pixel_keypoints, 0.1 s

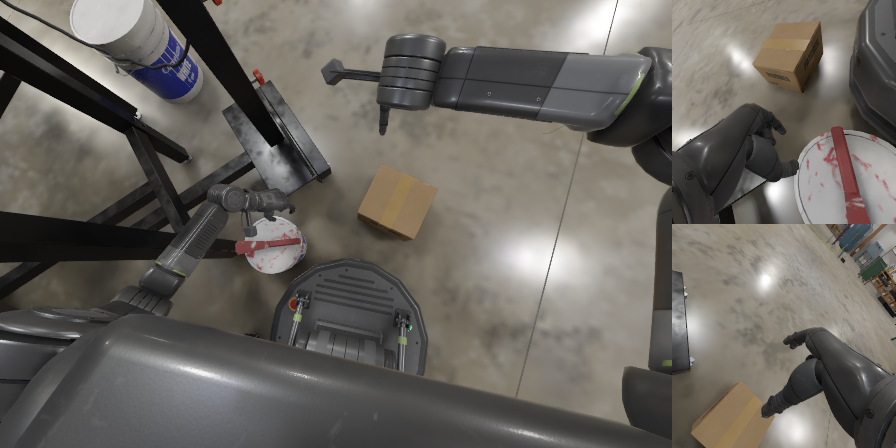R 110 -258 481, 9 14 99, 18 -98 13, 96, tips 15 -12 123, 23 106 124, 6 106 125, -10 40 67, -21 39 60. L -183 -30 768, -3 34 94, -89 42 -18, 30, tips 15 -16 124, 15 -77 125, 6 -44 75, -10 -40 66, -21 -39 60. Camera 1021, -9 -14 -99

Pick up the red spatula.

R560246501546357501554284500t500500500i499500500m499500500r500500500l500501500 L440466505439492503454487502t500499500i500500500m500500499r499500500l499500500
